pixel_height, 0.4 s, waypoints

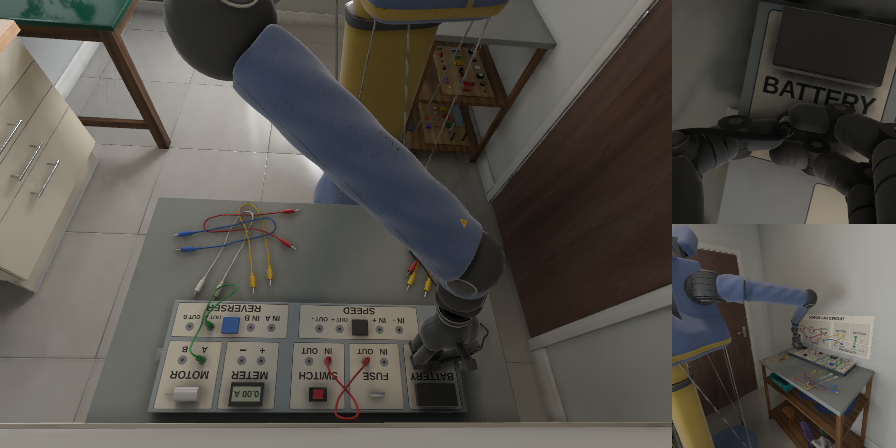R 283 755 122, 15 95 -26, -98 11 -16, 0, tips 0 -11 158, 15 13 161, -15 -1 156. Base. Camera 793, 7 86 51, 100 -8 0

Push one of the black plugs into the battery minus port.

R436359026505498504500t500517489i500482490m500495496 B500500500
